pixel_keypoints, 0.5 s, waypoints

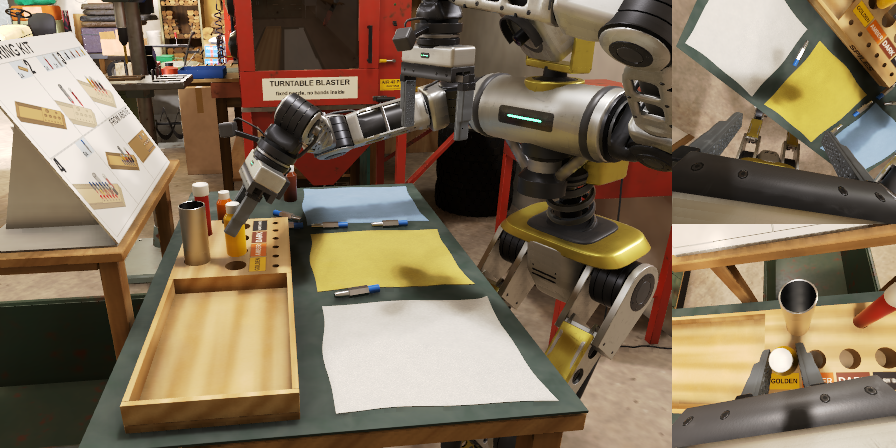R -175 0 912, -54 82 17, -27 -37 89, 33. L 153 -155 856, 1 93 37, -55 -31 77, 110. Base. Camera 453, -1 -93 -37

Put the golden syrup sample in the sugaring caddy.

R432418493395511508394504478 L600232500 B500500500
